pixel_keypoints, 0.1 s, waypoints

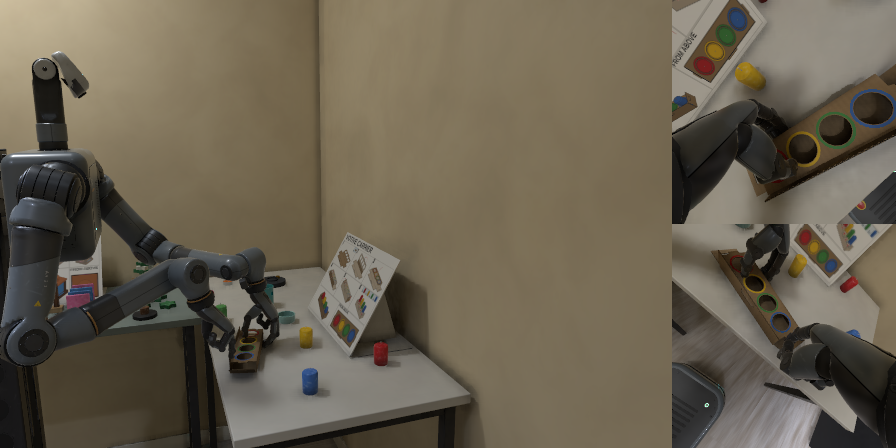R -315 322 1273, -29 95 6, 86 24 46, 0, tips 35 78 95, 30 110 120, 6 40 65, -13 37 59. L -237 326 1487, -45 89 11, -88 -43 -18, 45, tips 17 -23 123, 27 -83 125, 6 -84 125, -13 -42 61. Base. Camera 622, -1 -98 -18

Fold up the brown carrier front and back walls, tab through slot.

R396630483372693486380697484t500500499i501501500m500501500r500500500 L435615501409663501426674500t501497500i500500500m500501500r500500500 B500500500
